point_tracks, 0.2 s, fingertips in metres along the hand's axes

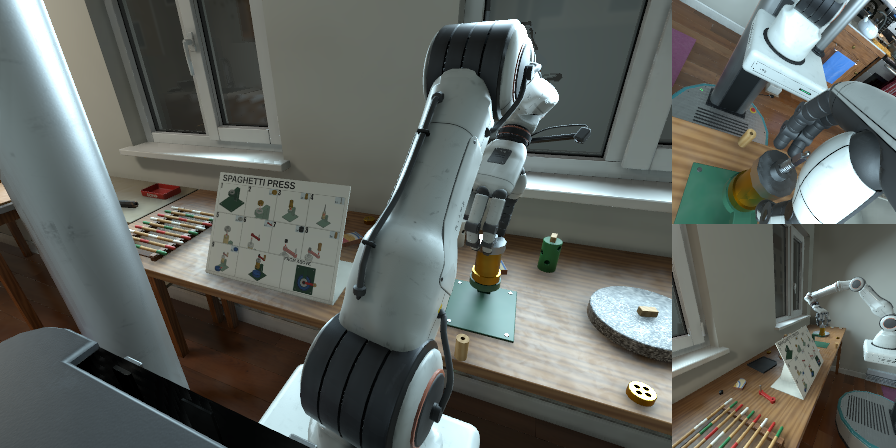R 324 26 748, 2 90 43, -70 32 -64, 66, tips 21 23 176, 33 110 178, 9 110 177, -14 57 90, -31 56 82. Base. Camera 1397, -7 -88 -46
0: (500.8, 180.7, 0.697)
1: (498.7, 228.9, 0.776)
2: (481.4, 242.9, 0.721)
3 thumb: (0.021, 0.023, 0.176)
4 index: (0.033, 0.110, 0.178)
5 middle: (0.009, 0.110, 0.177)
6 ring: (-0.014, 0.057, 0.090)
7 little: (-0.031, 0.056, 0.082)
base: (0.000, 0.000, 0.000)

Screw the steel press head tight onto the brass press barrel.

0: (497.5, 180.8, 0.700)
1: (488.9, 227.6, 0.786)
2: (490.1, 245.2, 0.712)
6 ring: (-0.014, 0.057, 0.093)
7 little: (-0.030, 0.056, 0.084)
